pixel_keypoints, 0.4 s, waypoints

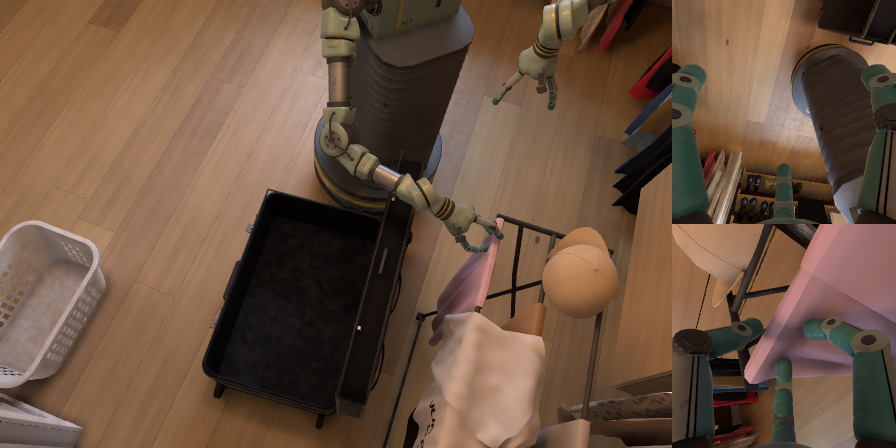R 425 39 1454, 84 48 25, -40 23 89, 43, tips 0 -31 146, 25 14 145, -25 14 145. L 491 -351 1393, -2 41 91, -91 37 -19, 142, tips 0 82 147, 71 -41 147, -71 -41 147. Camera 2157, 2 -41 -91

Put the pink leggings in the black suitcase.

R621490501664517498647525503t500499501i503502502m497502502 L702252500
